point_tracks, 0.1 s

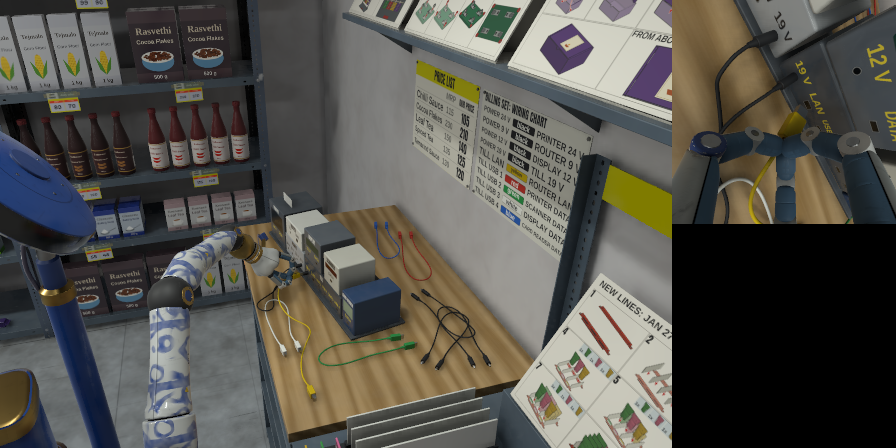R -138 161 1599, 60 49 63, 74 -4 -67, 0, tips 0 -9 133, 6 3 131, -6 6 134. Base. Camera 1790, -2 -89 -46
0: (261.7, 258.7, 1.523)
1: (286.8, 276.5, 1.606)
2: (291.4, 276.6, 1.592)
3: (0.000, -0.009, 0.133)
4: (0.006, 0.003, 0.131)
5: (-0.006, 0.006, 0.134)
base: (0.000, 0.000, 0.000)

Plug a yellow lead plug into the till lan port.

0: (262.9, 259.8, 1.548)
1: (288.5, 278.0, 1.627)
2: (292.7, 278.3, 1.613)
3: (0.000, 0.000, 0.127)
4: (-0.002, -0.001, 0.125)
5: (0.005, -0.003, 0.124)
